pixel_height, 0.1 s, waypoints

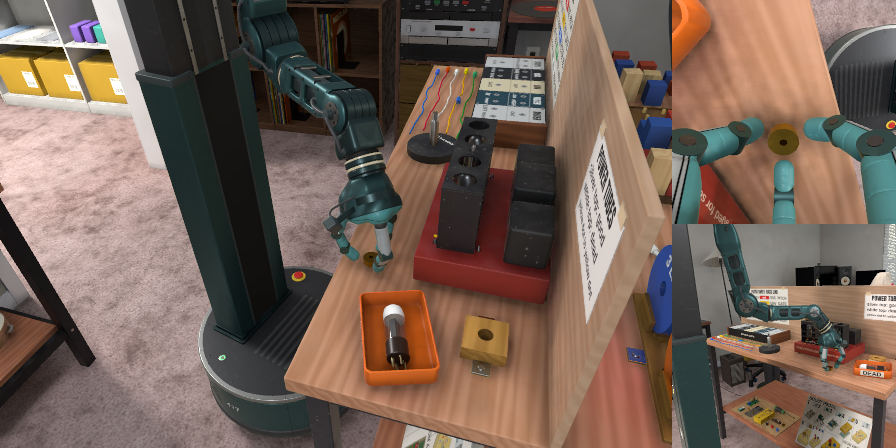R 27 536 611, 0 100 0, -35 0 94, 40, tips 0 -29 153, 24 14 153, -24 14 152. Camera 558, -4 61 79, 100 6 0

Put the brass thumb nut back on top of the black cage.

R370255017500500501496t500503500i497498500m502499500
